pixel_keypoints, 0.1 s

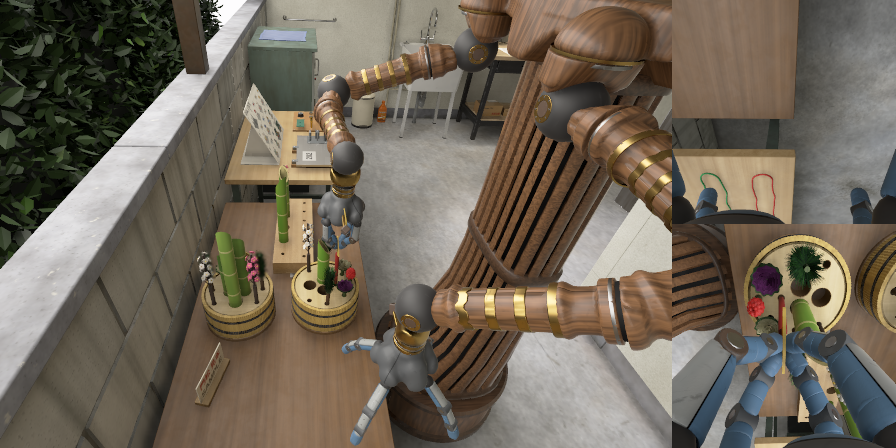R 6 52 1080, -7 76 65, -75 -47 47, 4, tips 0 -12 178, 12 0 178, 0 12 179, -12 -1 178. L 129 365 806, -5 78 62, 65 -44 61, 195, tips 0 136 159, 138 0 162, 0 -138 162, -138 0 162. Base. Camera 1004, 5 -79 -62

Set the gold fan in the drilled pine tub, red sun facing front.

R504483508503531509499527505t500507496i490497495m497489494r511503493 L566701500t500500500i500500500m500500500r500500500 B500500500
